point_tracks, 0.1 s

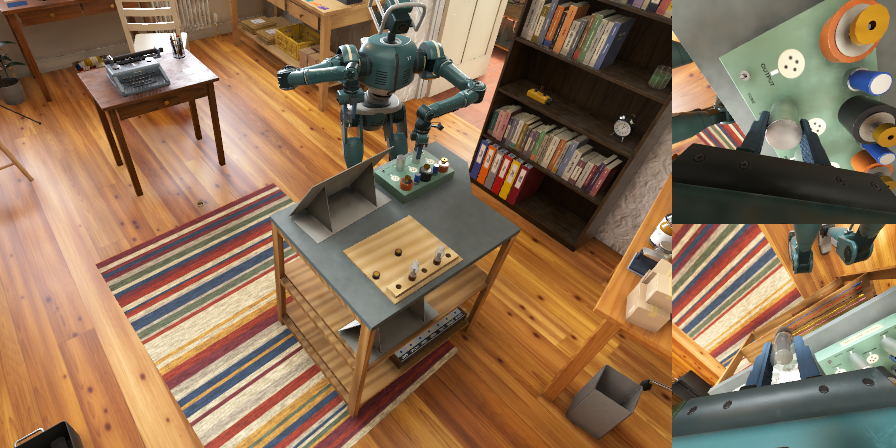R 57 -480 1968, -5 71 70, 95 -18 25, 29. L 374 -324 2033, -4 71 70, 1 70 -71, 41. Base. Camera 1282, 5 -71 -70
0: (349.9, 90.3, 1.883)
1: (342.7, 115.7, 1.962)
2: (353.0, 114.4, 1.974)
10: (421.0, 130.1, 1.949)
11: (417.3, 156.4, 2.011)
12: (415.4, 148.7, 2.054)
base: (0.000, 0.000, 0.000)

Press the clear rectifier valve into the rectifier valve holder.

0: (349.9, 90.3, 1.883)
1: (343.5, 115.7, 1.962)
2: (352.3, 114.6, 1.973)
10: (420.9, 130.3, 1.949)
11: (417.2, 156.3, 2.014)
12: (415.5, 149.1, 2.054)
